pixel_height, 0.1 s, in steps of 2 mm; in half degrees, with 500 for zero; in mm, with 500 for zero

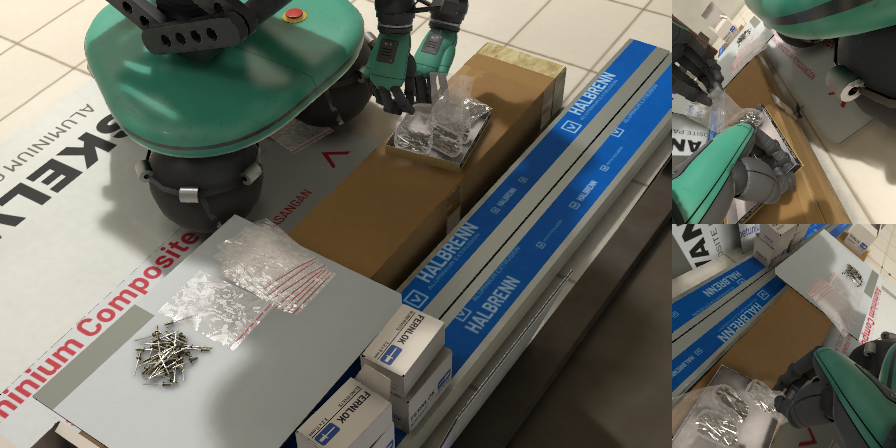R 67 1039 1396, 26 94 20, -47 31 -83, 0, tips 14 42 123, 22 57 126, 4 55 125, -13 48 122, -27 50 109. L 111 1134 1538, 10 100 0, 56 -6 83, 0, tips 16 -40 124, 21 -53 125, 4 -51 125, -13 -49 121, -28 -49 110. Camera 1255, -4 69 72, 100 6 0

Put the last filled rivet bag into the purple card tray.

R408105105500500500500t502510497i499488496m501497499r500500500 L427097060t501487495i499508497m500504498r500501500l500500500
